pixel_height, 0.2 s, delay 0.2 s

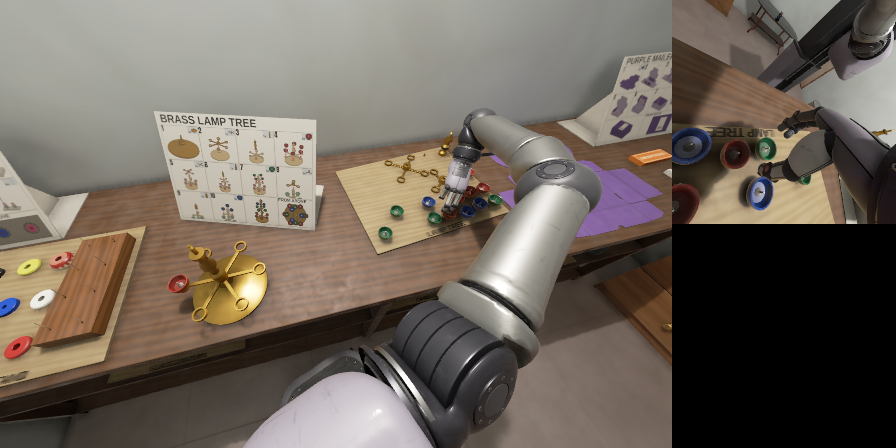R 314 470 418, -1 100 -1, -43 -1 -90, 50, tips 13 8 105, 20 70 105, 5 71 105, -9 33 55. Base. Head -31 54. Camera 558, 0 81 59, 100 0 0

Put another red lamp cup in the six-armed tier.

R454204066501501499501t500500500i500500500m500501500r500500499 B500500500
